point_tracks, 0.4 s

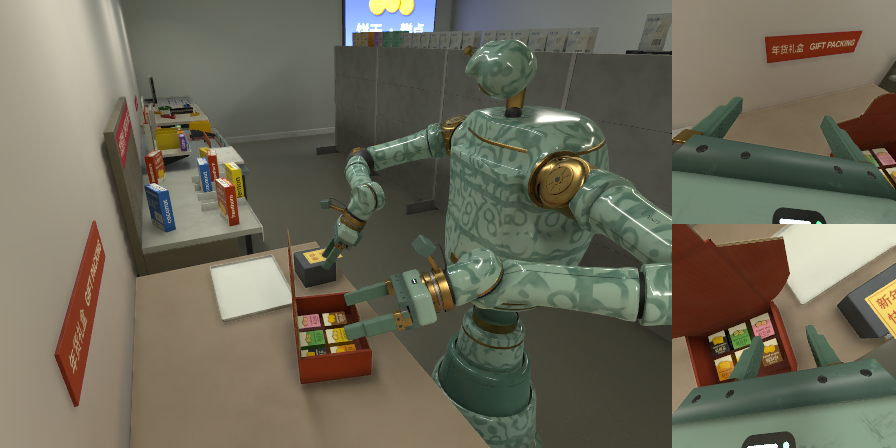R -25 98 1135, -52 80 31, -3 -38 93, 59. L 27 142 648, -96 28 9, 2 -22 98, 110. Base. Camera 742, -1 -91 -42
0: (348.8, 223.8, 1.098)
1: (326.0, 264.9, 1.099)
2: (325.8, 251.9, 1.172)
10: (425.6, 292.2, 0.638)
11: (351.1, 296.1, 0.712)
12: (352.6, 332.0, 0.585)
base: (0.000, 0.000, 0.000)

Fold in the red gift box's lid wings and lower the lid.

0: (335.9, 208.3, 1.110)
1: (317.1, 250.9, 1.093)
2: (309.1, 239.4, 1.162)
10: (394.3, 281.7, 0.694)
11: (341.3, 290.9, 0.793)
12: (324.6, 323.3, 0.671)
